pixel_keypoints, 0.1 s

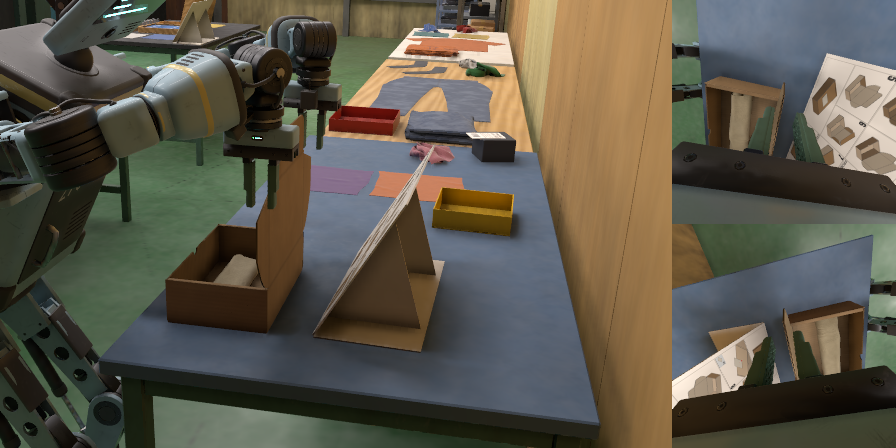R -121 -39 1255, -3 94 33, -98 -9 16, 24. L -52 -169 1613, -4 94 34, 98 10 -16, 24. Base. Camera 662, 3 -94 -34

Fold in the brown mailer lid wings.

R423355501437467501411463501 L476293501484380501463377501 B500500500
